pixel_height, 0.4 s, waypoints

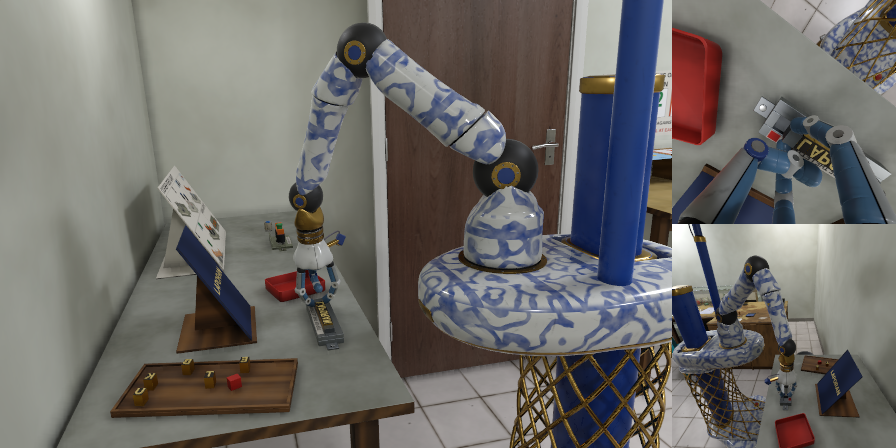R -68 484 1105, 3 99 12, 25 11 -96, 27, tips 0 28 103, 16 8 146, -17 9 147. Base. Camera 523, -1 27 96, 100 5 0

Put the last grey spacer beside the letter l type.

R317296039500500500511t500500499i511508498m497507500
